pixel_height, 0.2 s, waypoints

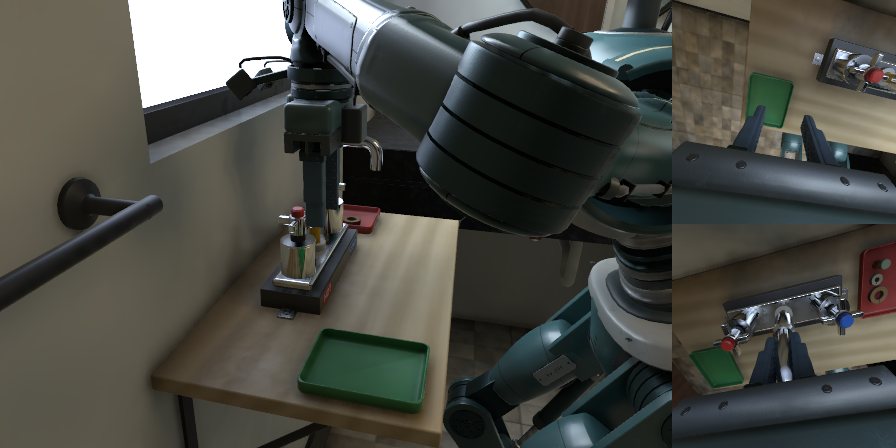R -30 220 735, 1 100 -1, 24 0 97, 18. L -12 198 524, 1 100 -1, 25 0 97, 46. Base. Camera 392, 0 38 92, 100 -1 0

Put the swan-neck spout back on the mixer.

R314170173501501500482 L322206195501498500500 B500500500
